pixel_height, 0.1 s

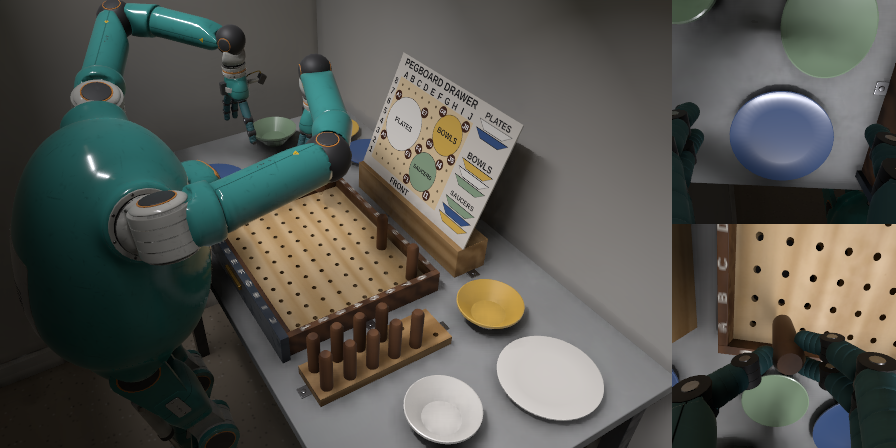R -56 815 1271, 0 100 -1, -76 -1 -66, 14, tips 0 -15 144, 12 16 146, -12 16 146. L -263 808 1437, 0 100 0, 50 0 -87, 126, tips 0 75 145, 12 -74 147, -12 -74 147. Base. Camera 974, -1 62 78, 100 2 0

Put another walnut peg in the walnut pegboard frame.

R315161145501494500487t500526486i500477490m500478490 L240125166
